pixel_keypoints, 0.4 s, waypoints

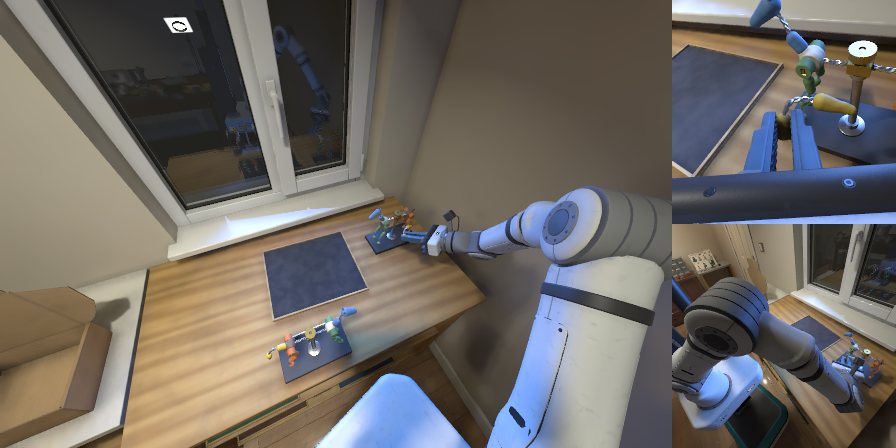R 242 43 772, -73 -7 68, 62 -49 62, 11. Base. Head 52 47. Camera 1547, 0 -68 -73

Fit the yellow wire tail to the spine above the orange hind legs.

R611520589583489576588486561 E500500
